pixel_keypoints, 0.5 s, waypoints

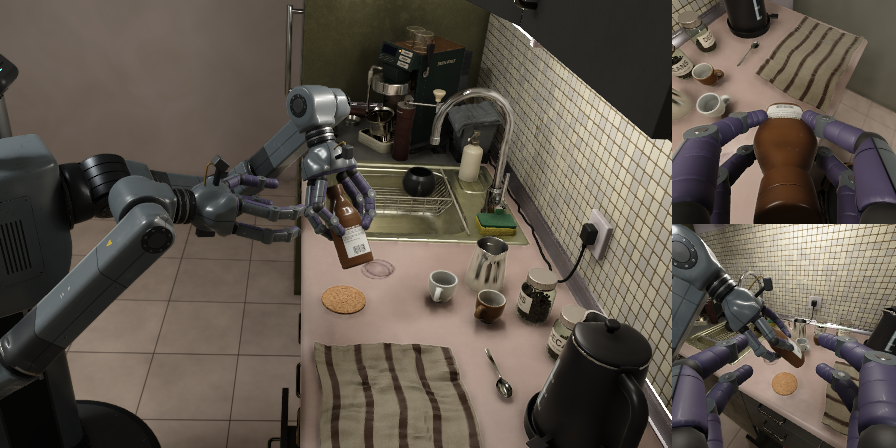R -102 -31 1155, 81 -1 58, 52 47 -72, 88, tips 22 -54 176, 22 53 176, -22 53 176, -22 -53 176. L 23 8 1280, 29 96 -4, -83 23 -50, 41, tips 23 30 174, 22 -30 174, -22 -26 174, -22 29 174. Camera 853, 7 -85 -52

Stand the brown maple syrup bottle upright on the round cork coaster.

R385473500431454501458495498t500500500i500500500m500501500r500499500 L504451485500538521517529515t498486496i503524492m503518494r503476492
